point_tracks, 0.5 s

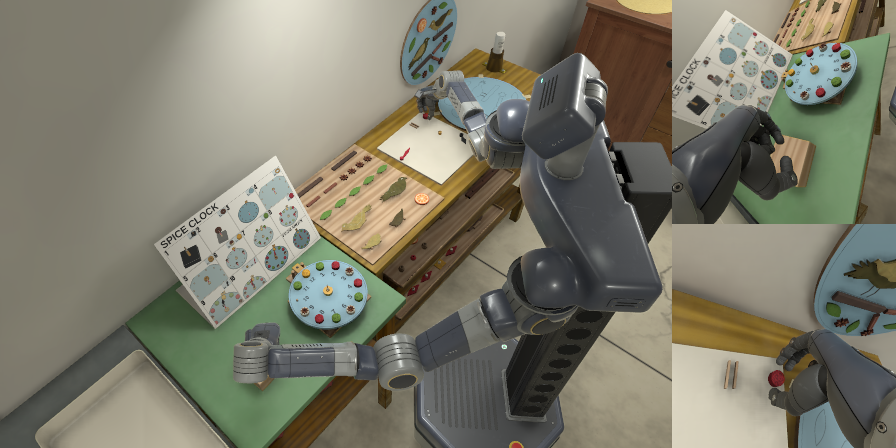R 335 -412 1942, 7 63 77, -37 -71 61, 34, tips 15 22 124, 24 71 125, 6 71 125, -10 40 66, -22 39 60. L -141 306 1234, 7 63 77, 6 77 -63, 9, tips 17 -30 106, 18 -64 108, 7 -44 74, -10 -40 66, -21 -39 60. Base. Camera 1296, -7 -63 -77
0: (427.8, 84.7, 1.849)
1: (428.9, 116.0, 1.925)
2: (422.0, 107.6, 1.958)
3: (0.015, 0.022, 0.124)
4: (0.024, 0.071, 0.125)
5: (0.006, 0.071, 0.125)
6: (-0.010, 0.040, 0.066)
7: (-0.022, 0.039, 0.060)
10: (266.6, 328.7, 1.142)
11: (275.0, 358.7, 1.225)
12: (275.2, 347.3, 1.244)
13: (0.017, -0.030, 0.106)
14: (0.018, -0.064, 0.108)
15: (0.007, -0.044, 0.074)
16: (-0.010, -0.040, 0.066)
17: (-0.021, -0.039, 0.060)
base: (0.000, 0.000, 0.000)

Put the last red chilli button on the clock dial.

0: (427.6, 86.5, 1.854)
1: (428.1, 116.9, 1.933)
2: (422.7, 110.0, 1.960)
3: (0.015, 0.030, 0.124)
4: (0.024, 0.064, 0.125)
5: (0.006, 0.063, 0.125)
6: (-0.010, 0.041, 0.066)
7: (-0.021, 0.039, 0.060)
10: (266.6, 328.7, 1.142)
11: (275.0, 358.8, 1.225)
12: (275.2, 347.3, 1.244)
15: (0.007, -0.044, 0.073)
